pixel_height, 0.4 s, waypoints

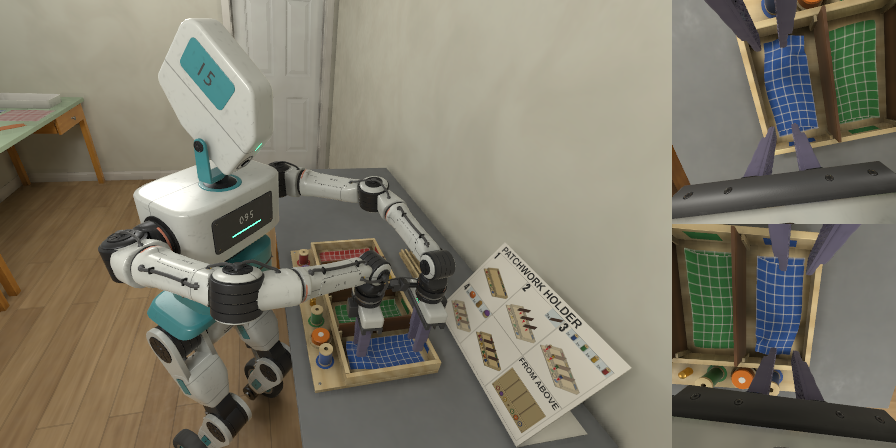R 113 730 577, 0 100 0, 14 0 -99, 28. L 262 729 600, 0 100 0, -15 0 99, 29. Base. Camera 803, 4 53 84, 100 -7 0

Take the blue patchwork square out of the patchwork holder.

R357359015500500500500 L410354015500501500500 B500500500
